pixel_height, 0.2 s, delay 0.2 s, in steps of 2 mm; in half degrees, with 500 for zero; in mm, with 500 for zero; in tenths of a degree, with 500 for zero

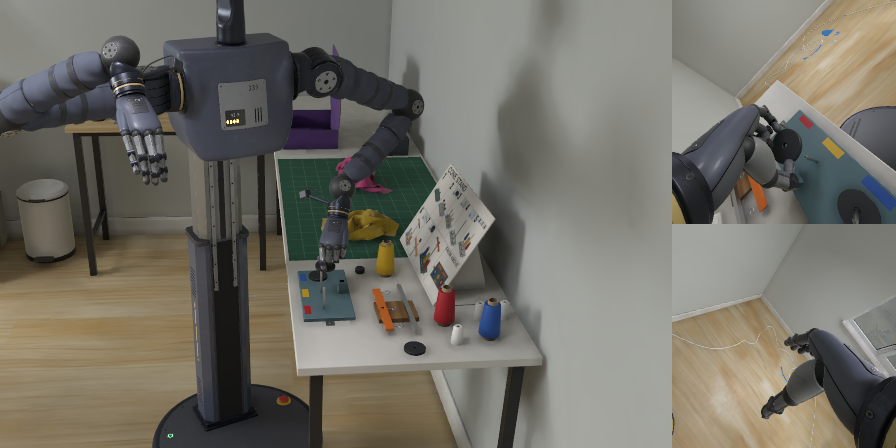R -342 544 1407, 0 100 0, 47 0 -88, 96, tips 15 -12 123, 21 106 124, 4 106 125, -13 107 122, -28 104 102. L -4 1014 1893, -5 100 1, 15 0 99, 31, tips 16 -15 109, 16 -78 108, 6 -45 64, -10 -42 57, -22 -41 52. Base. Camera 1903, 1 42 91, 100 -2 0

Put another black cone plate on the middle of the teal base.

R151166679 L320265437499510494484t501482495i502516494m500500499r500499500l500500499 B500500500
